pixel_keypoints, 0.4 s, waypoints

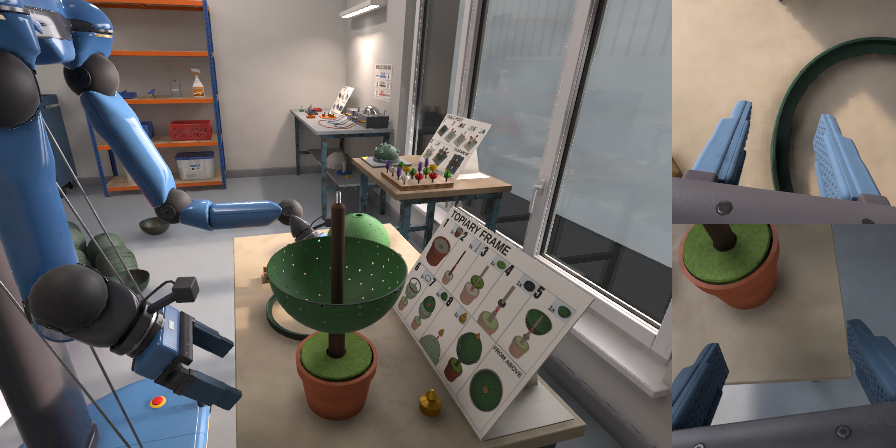R -160 211 556, 66 57 49, 33 37 -87, 94. L 0 146 1078, 59 80 -6, -53 33 -78, 50. Base. Camera 595, 1 -92 -39

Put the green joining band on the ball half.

R315664500 L476537506494597506507581506 B500500500
